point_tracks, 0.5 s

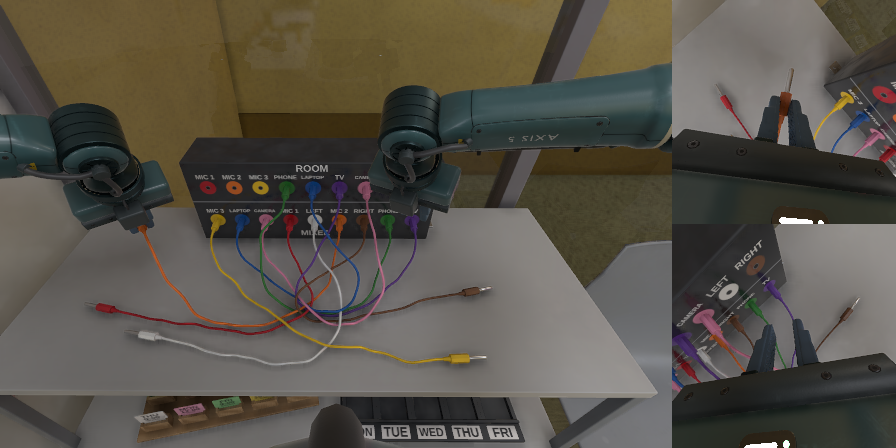R 127 -23 523, 24 38 89, 87 32 -37, 23. L -315 -2 521, -28 40 87, 82 -38 44, 13. Base. Head 0 41. Camera 1281, 0 -75 -66
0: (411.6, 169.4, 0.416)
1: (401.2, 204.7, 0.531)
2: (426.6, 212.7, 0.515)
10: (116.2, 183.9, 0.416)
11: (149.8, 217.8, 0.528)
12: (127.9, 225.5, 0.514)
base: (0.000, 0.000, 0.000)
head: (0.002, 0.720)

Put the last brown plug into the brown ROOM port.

0: (438.2, 203.5, 0.436)
1: (436.9, 233.4, 0.545)
2: (458.6, 247.3, 0.520)
10: (167.5, 167.1, 0.407)
11: (198.0, 204.6, 0.520)
12: (184.7, 207.1, 0.515)
